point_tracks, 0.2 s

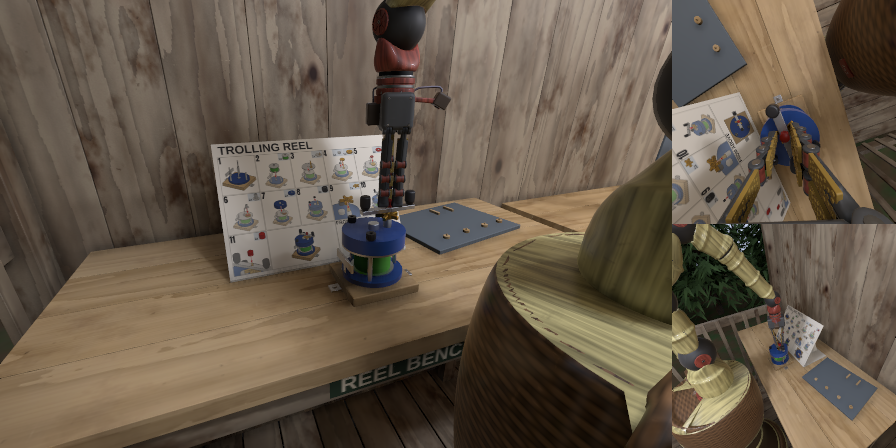R 101 -57 597, 1 93 38, 1 38 -93, 22. Camera 361, -1 -93 -38
0: (391.7, 127.7, 0.552)
1: (386.0, 190.2, 0.616)
2: (389.7, 196.5, 0.578)

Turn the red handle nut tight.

0: (391.5, 127.5, 0.551)
1: (381.0, 190.3, 0.613)
2: (394.2, 195.9, 0.579)
